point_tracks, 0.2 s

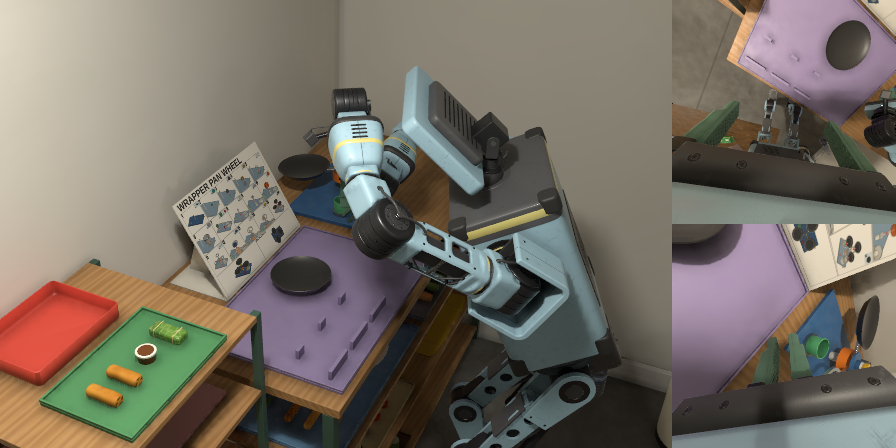R 37 -24 2360, -42 39 82, -52 -84 13, 14. L 27 -80 1850, -1 84 54, 10 -54 84, 110. Base. Camera 2193, 0 -84 -54
0: (366.6, 197.7, 2.262)
1: (350.9, 219.8, 2.358)
2: (344.9, 210.0, 2.362)
10: (347.5, 140.4, 1.785)
11: (349.2, 173.9, 1.904)
12: (344.0, 202.5, 1.795)
base: (0.000, 0.000, 0.000)

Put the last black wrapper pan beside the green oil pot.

0: (365.8, 210.0, 2.229)
1: (348.5, 232.7, 2.322)
2: (341.8, 223.1, 2.325)
10: (347.6, 140.6, 1.785)
11: (349.3, 174.1, 1.905)
12: (344.0, 202.7, 1.796)
